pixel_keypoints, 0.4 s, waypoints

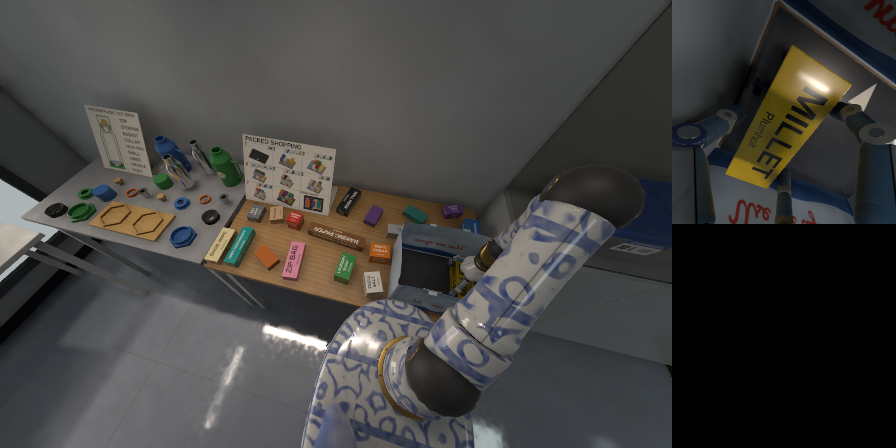R 455 204 814, 1 55 84, -97 -21 15, 107, tips 0 -56 147, 55 32 148, -56 33 148. Base. Camera 847, 0 -57 -83

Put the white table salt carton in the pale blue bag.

R641561491642587493607575491t500501500i497498499m503498499 B500501500
